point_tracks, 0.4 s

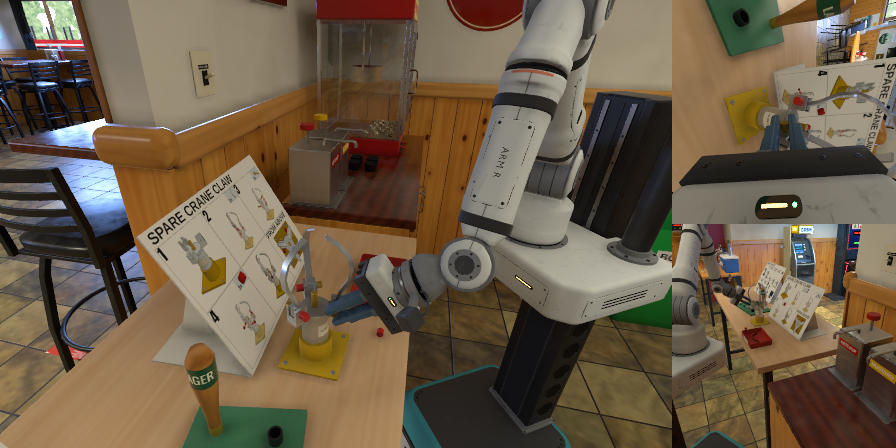R 1 145 574, -80 41 43, -55 -79 -26, 11. Base. Camera 1423, 1 -89 -46
0: (400.7, 287.6, 0.522)
1: (341.0, 319.3, 0.578)
2: (330.3, 305.2, 0.570)
base: (0.000, 0.000, 0.000)

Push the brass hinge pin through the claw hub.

0: (401.0, 285.9, 0.526)
1: (339.7, 315.0, 0.580)
2: (333.0, 306.1, 0.575)
